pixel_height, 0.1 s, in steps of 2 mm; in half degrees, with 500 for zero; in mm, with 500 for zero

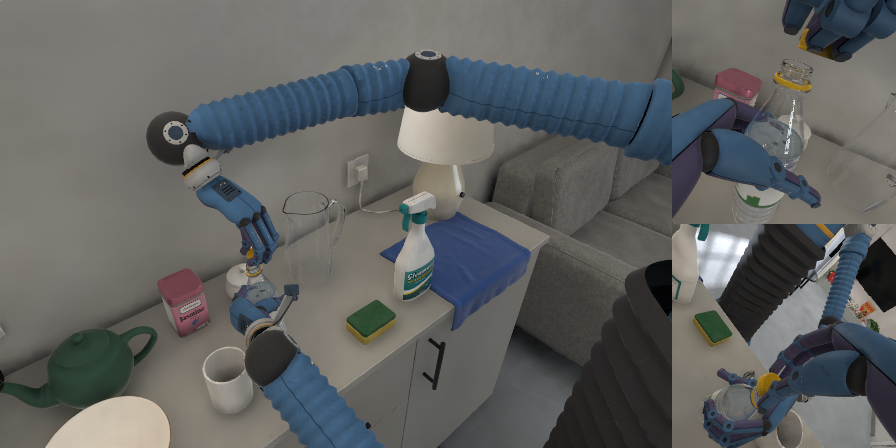R -155 500 633, 8 100 3, 85 -5 -53, 27, tips 14 22 145, 23 65 142, 6 63 142, -10 58 137. L -130 636 659, 29 42 86, 95 -1 -32, 46, tips 14 -3 146, 22 -61 140, 6 -67 142, -10 -79 137. Camera 1562, 0 57 82, 100 1 0

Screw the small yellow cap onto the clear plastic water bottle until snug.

R249251529501494500485t503518500i499489496m500494498r500500500 L273294463500500500485t501482501i499514496m500509497r500503499
